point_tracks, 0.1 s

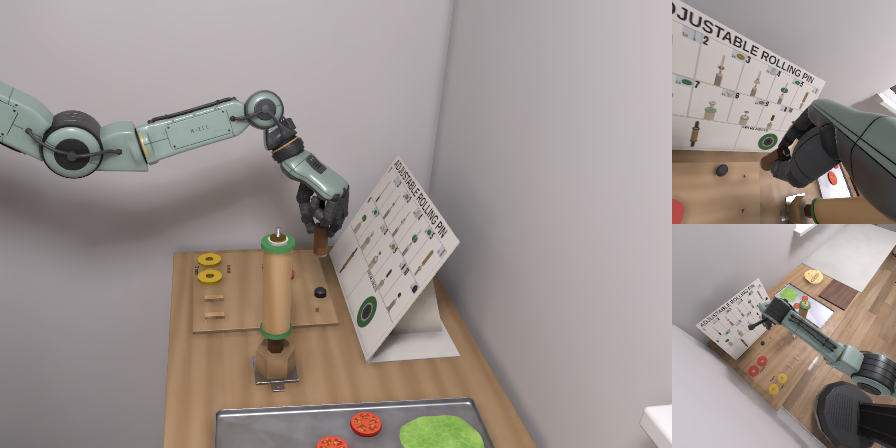R -27 8 1353, -6 88 46, 94 21 -27, 11, tips 20 34 148, 22 73 150, 8 54 76, -14 52 67. Camera 1643, 6 -89 -46
0: (324.6, 171.8, 1.298)
1: (314.3, 225.5, 1.358)
2: (328.6, 228.7, 1.349)
3: (0.020, 0.034, 0.148)
4: (0.022, 0.073, 0.150)
5: (0.008, 0.054, 0.076)
6: (-0.014, 0.052, 0.067)

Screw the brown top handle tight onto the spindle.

0: (324.5, 167.6, 1.294)
1: (316.5, 222.2, 1.352)
2: (325.9, 224.3, 1.347)
3: (0.022, 0.052, 0.143)
4: (0.024, 0.057, 0.144)
5: (0.008, 0.053, 0.076)
